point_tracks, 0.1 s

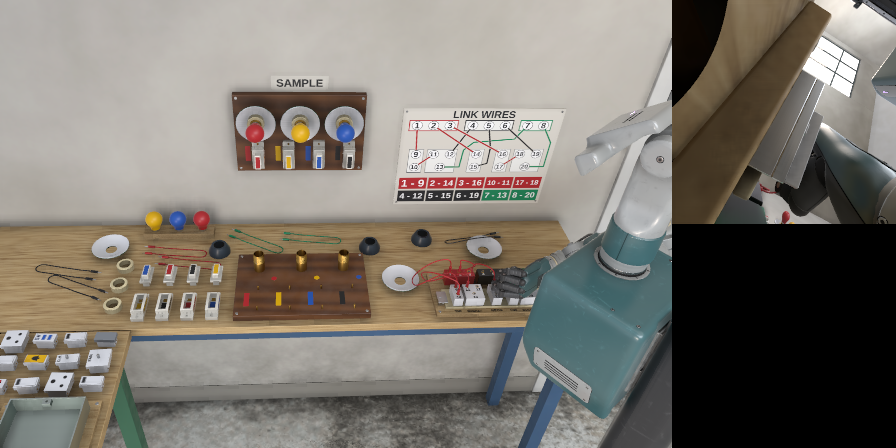R 381 137 1453, -92 -11 37, -37 57 -74, 0, tips 17 40 106, 19 53 108, 7 45 62, -10 42 56, -22 42 51. Base. Camera 1916, 3 -78 -63
0: (540.8, 286.2, 1.408)
1: (490.3, 276.2, 1.460)
2: (488.9, 281.3, 1.446)
3: (0.017, 0.040, 0.106)
4: (0.019, 0.053, 0.108)
5: (0.007, 0.045, 0.062)
6: (-0.010, 0.042, 0.056)
7: (-0.022, 0.042, 0.051)
base: (0.000, 0.000, 0.000)

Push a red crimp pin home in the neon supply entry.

0: (541.0, 286.3, 1.408)
1: (490.5, 276.3, 1.461)
2: (489.1, 281.6, 1.446)
3: (0.022, 0.065, 0.086)
4: (0.026, 0.028, 0.086)
5: (0.007, 0.045, 0.063)
6: (-0.010, 0.042, 0.057)
